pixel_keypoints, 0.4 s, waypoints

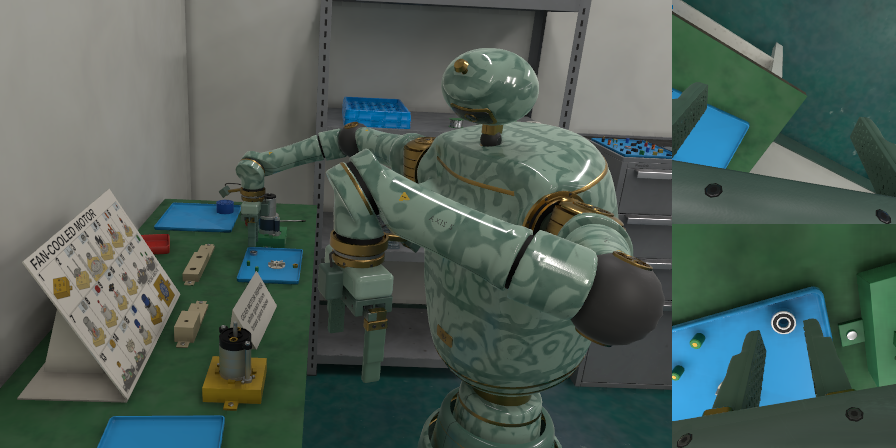R -234 44 1709, -4 94 34, 5 -33 94, 31. L 21 155 771, -5 94 33, 34 33 -88, 110. Base. Camera 672, 5 -94 -33

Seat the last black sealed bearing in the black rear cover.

R418477505 L521551500 B500500500
